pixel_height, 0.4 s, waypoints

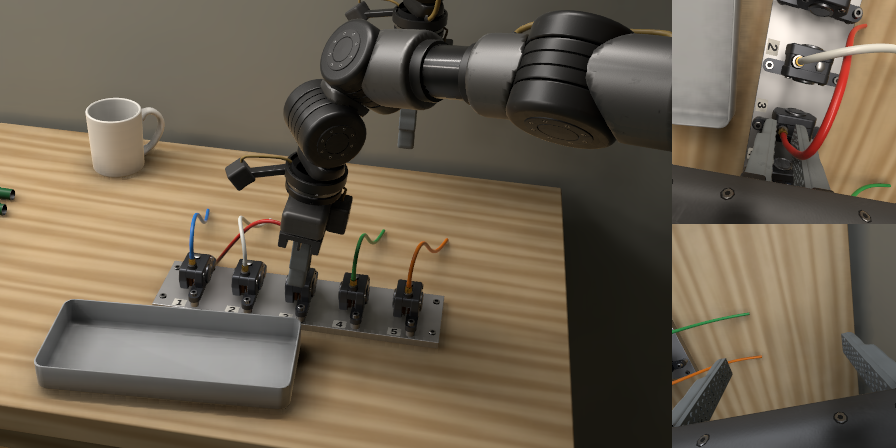R 124 602 1171, 0 100 0, 17 0 99, 110. L -18 687 936, -11 99 9, 17 -7 98, 17. Camera 753, 2 55 83, 100 -4 0

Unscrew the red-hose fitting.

R410117151 L299268066489604509500
